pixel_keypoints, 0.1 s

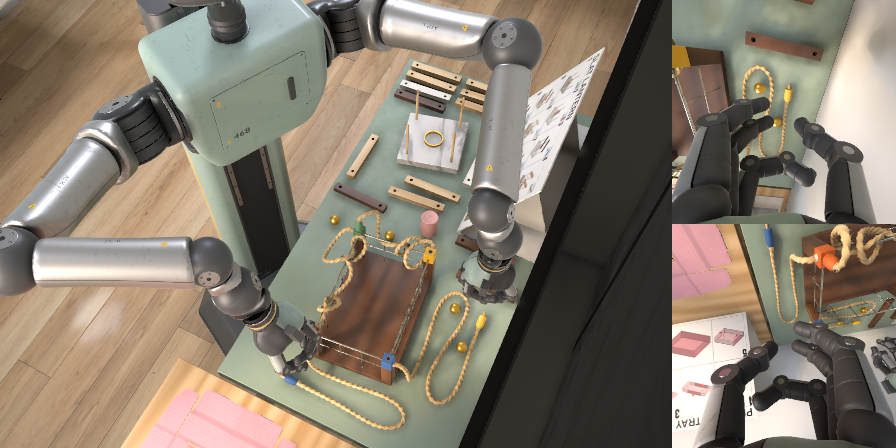R -53 234 1279, 43 56 71, 49 -80 34, 15, tips 0 -16 145, 23 20 147, 0 17 147, -23 -21 97. L 294 139 1431, 6 50 86, 92 30 -24, 23, tips 0 21 145, 23 -25 146, 0 -20 147, -23 22 97. Base. Camera 1442, -6 -52 -85

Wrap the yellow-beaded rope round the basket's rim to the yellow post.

R437672495469729493478707491t500500500i500500500m500500500r500500501 L652583531657626529636616528t500500500i500501500m500500500r500500501 B500500500
